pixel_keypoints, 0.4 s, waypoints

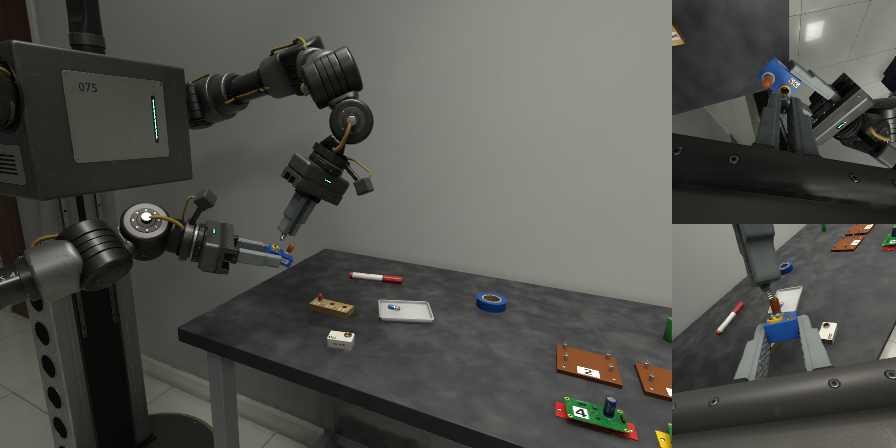R -113 57 697, 92 21 34, 25 35 -90, 29. L -83 5 691, -52 84 17, -62 -23 -75, 9. Camera 1206, 1 -97 -24

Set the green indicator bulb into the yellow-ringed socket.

R367527501435543482436550520 L489425490446506504456511498
